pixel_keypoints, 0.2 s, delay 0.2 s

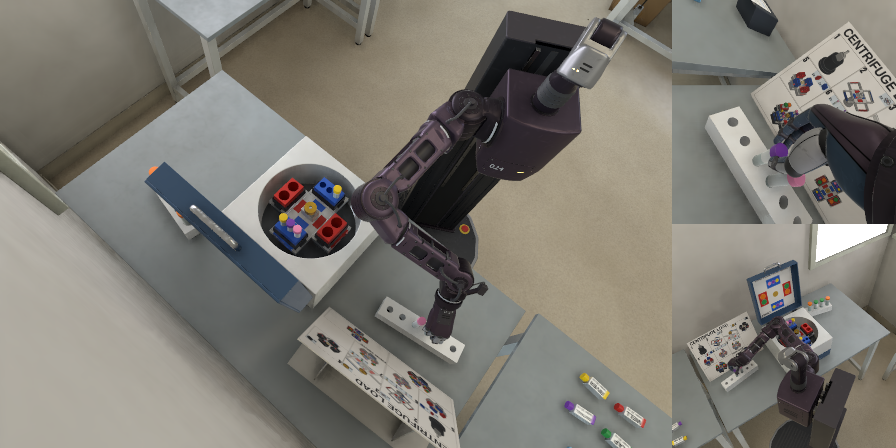R 261 274 1078, -9 38 92, -18 90 -39, 16, tips 13 23 105, 20 51 105, 5 52 106, -9 34 55, -18 33 50. Base. Camera 1932, 10 -38 -92

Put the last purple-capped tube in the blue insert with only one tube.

R616643490600648488600660494t500510498i499495499m500496498r500500496l501500497 B500500500
